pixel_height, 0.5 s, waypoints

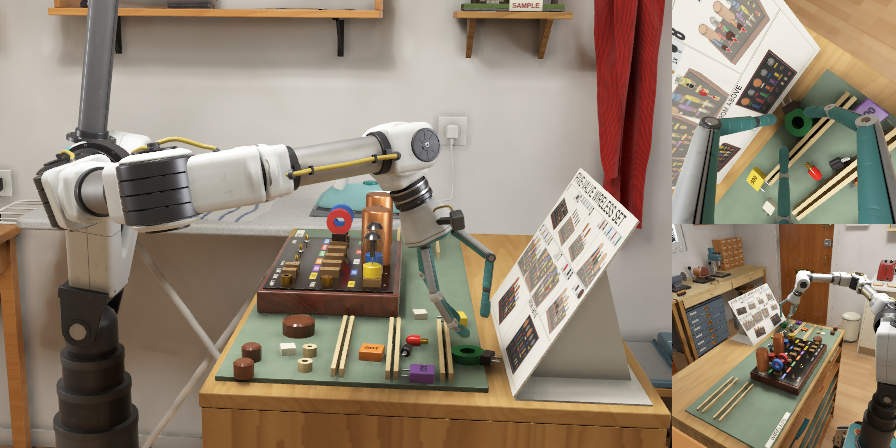R 213 451 1286, 45 89 1, -89 45 -3, 55, tips 0 -19 197, 34 20 198, -38 22 200. Base. Camera 527, 0 23 97, 100 -1 0

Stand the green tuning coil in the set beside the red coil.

R471317077500500500512t500555470i503502502m501500500 B500499500
